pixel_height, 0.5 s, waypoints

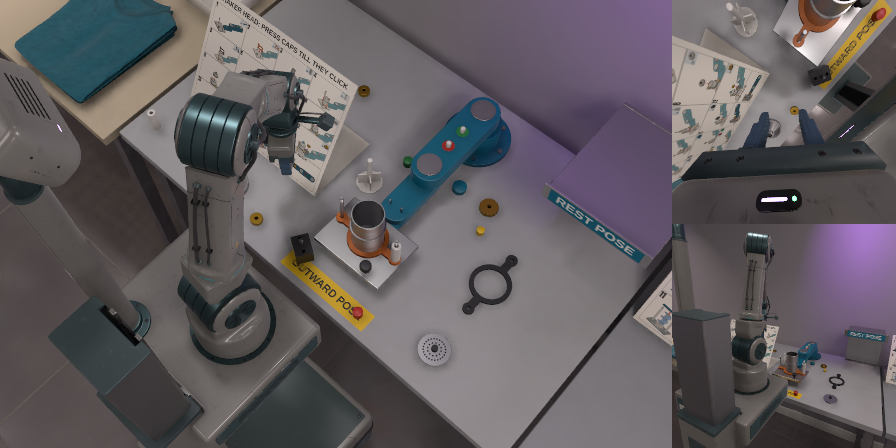R -133 1334 840, 1 100 -1, -5 -1 -100, 42. Base. Camera 1555, -2 89 46, 100 3 0

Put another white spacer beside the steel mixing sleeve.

R216126180501500501500 B500500500
